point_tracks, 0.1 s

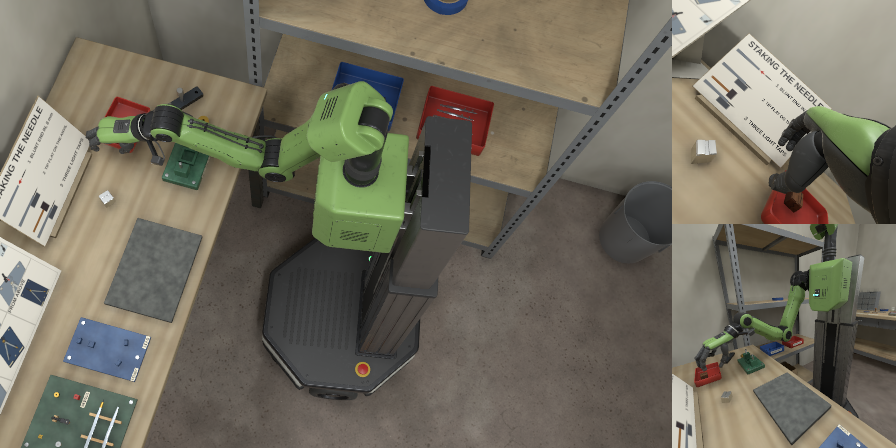R -556 -188 1827, -38 24 89, -92 -19 -34, 45, tips 15 16 124, 24 76 126, 7 77 126, -10 40 66. Base. Camera 1774, 7 -36 -93
0: (114.2, 129.3, 1.719)
1: (122.3, 149.4, 1.838)
2: (95.0, 143.5, 1.816)
3: (0.015, 0.016, 0.124)
4: (0.024, 0.076, 0.126)
5: (0.007, 0.077, 0.126)
6: (-0.010, 0.040, 0.066)
base: (0.000, 0.000, 0.000)

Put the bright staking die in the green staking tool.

0: (109.6, 141.9, 1.709)
1: (120.3, 157.9, 1.830)
2: (92.6, 156.3, 1.808)
6: (-0.010, 0.040, 0.065)
